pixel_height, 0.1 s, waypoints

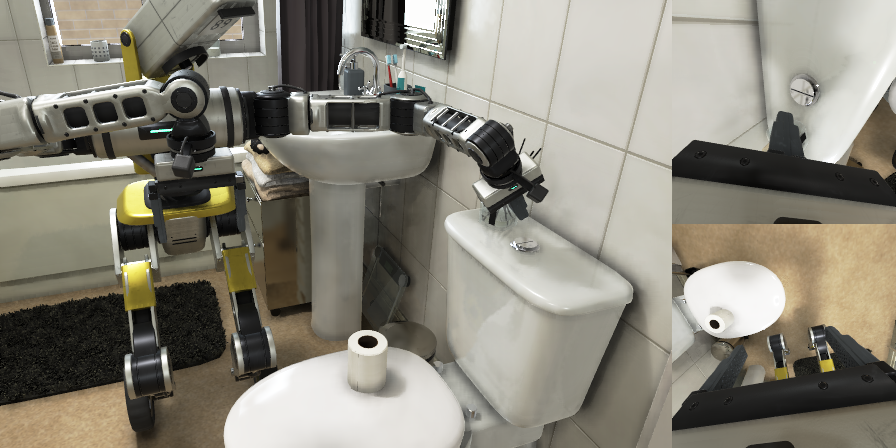R -209 365 731, 0 100 0, -94 0 -33, 110. L 359 418 910, 49 78 39, -82 56 -8, 0. Camera 784, 0 44 90, 100 0 0

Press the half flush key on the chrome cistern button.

R202227418 L522218348504488501501
